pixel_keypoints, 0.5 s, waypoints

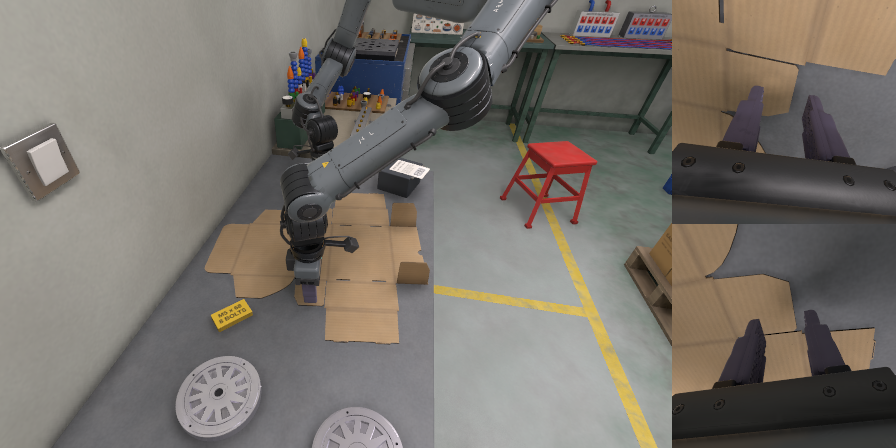R -39 -84 1105, 0 84 55, 5 -55 84, 40. L -55 145 814, 0 73 69, -5 68 -73, 40. Base. Camera 671, 0 -78 -62

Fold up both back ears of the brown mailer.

R486423515486483515487468514 L473557539474626533477591537 B500500500
